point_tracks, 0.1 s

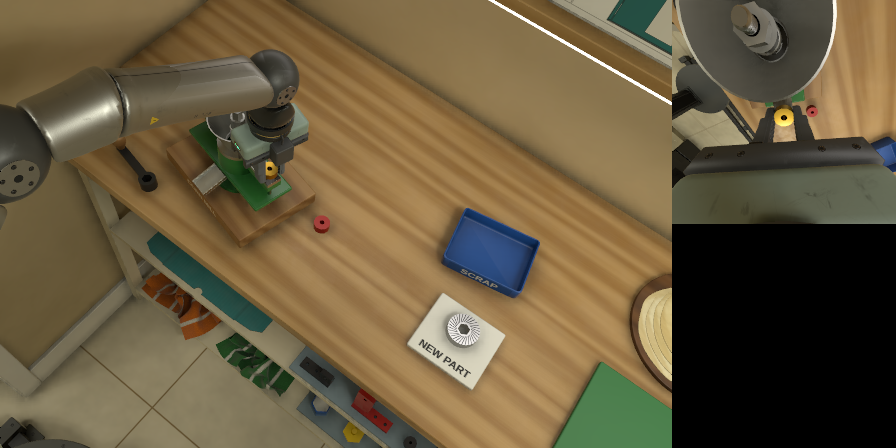R -109 -89 1078, -10 48 87, 83 -44 33, 25. Base. Camera 1052, 10 -48 -87
0: (269.3, 124.6, 0.974)
1: (256.8, 174.9, 1.071)
2: (280.5, 163.7, 1.086)
base: (0.000, 0.000, 0.000)

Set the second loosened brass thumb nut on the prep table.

0: (269.4, 123.6, 0.972)
1: (265.5, 172.7, 1.072)
2: (272.0, 164.2, 1.081)
